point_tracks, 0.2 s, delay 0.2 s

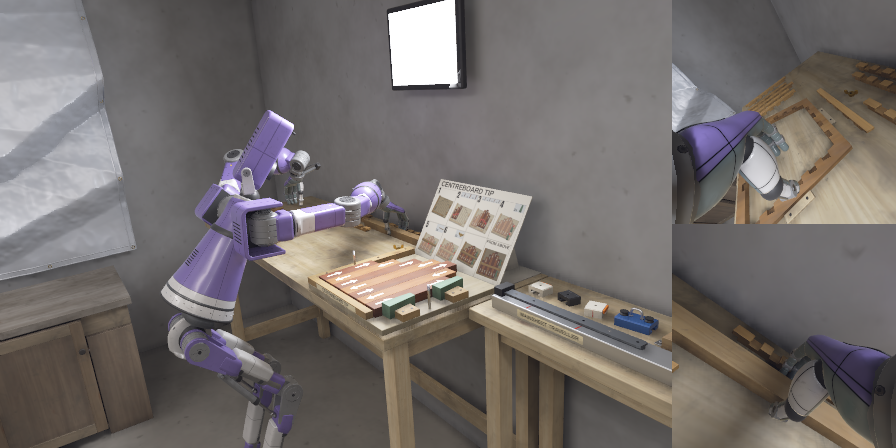R 246 25 2229, 10 95 28, 87 -22 44, 41, tips 15 19 125, 21 75 126, 4 75 125, -13 76 122. L -169 -96 2338, 10 95 28, 51 20 -84, 46, tips 15 -16 124, 21 -77 126, 4 -78 125, -12 -78 122. Base. Camera 703, -10 -95 -28
0: (391.7, 201.2, 2.195)
1: (387.8, 230.6, 2.215)
2: (399.9, 227.3, 2.242)
3: (0.015, 0.019, 0.125)
4: (0.021, 0.075, 0.126)
5: (0.004, 0.075, 0.125)
6: (-0.013, 0.076, 0.122)
10: (293.1, 174.4, 2.304)
11: (299.9, 202.4, 2.310)
12: (293.1, 199.9, 2.366)
13: (0.015, -0.016, 0.124)
14: (0.021, -0.077, 0.126)
15: (0.004, -0.078, 0.125)
16: (-0.012, -0.078, 0.122)
base: (0.000, 0.000, 0.000)

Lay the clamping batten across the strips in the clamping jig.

0: (391.8, 201.3, 2.195)
1: (389.6, 230.2, 2.219)
2: (398.2, 227.8, 2.238)
3: (0.015, 0.030, 0.125)
4: (0.021, 0.064, 0.126)
5: (0.004, 0.064, 0.125)
6: (-0.013, 0.065, 0.122)
10: (293.1, 174.4, 2.304)
11: (299.8, 202.4, 2.311)
12: (293.1, 199.9, 2.366)
14: (0.021, -0.078, 0.126)
15: (0.004, -0.078, 0.126)
